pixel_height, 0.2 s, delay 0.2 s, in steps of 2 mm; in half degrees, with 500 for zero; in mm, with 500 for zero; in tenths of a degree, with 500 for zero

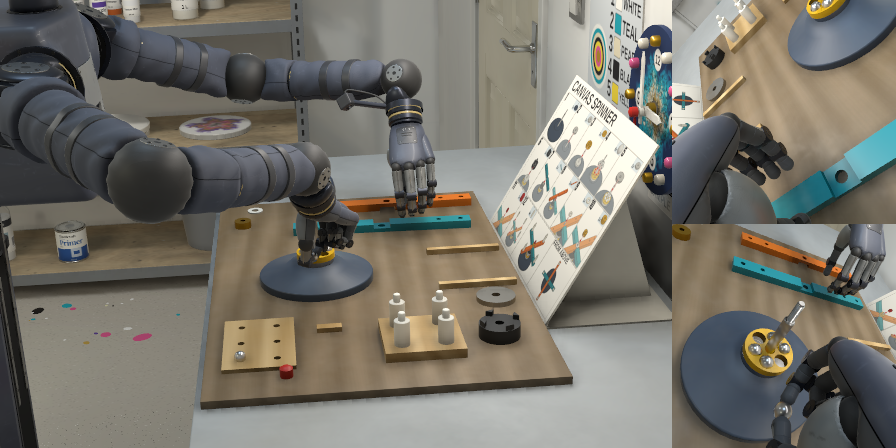R -61 648 1553, -14 99 9, 42 -3 91, 4, tips 17 33 107, 19 59 108, 6 45 65, -10 42 57, -21 41 52. L 90 662 1836, 4 100 1, -2 0 100, 40, tips 15 -19 124, 21 -74 126, 4 -74 125, -12 -75 122, -27 -77 109. Base. Camera 1569, -2 35 94, 100 4 0

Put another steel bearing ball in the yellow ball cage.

R322247462500532506496t500502499i501496498m500500500r500500500l500500500 L403203454500500500501t500500500i500499500m500500500r500500500l500500500 B500500500
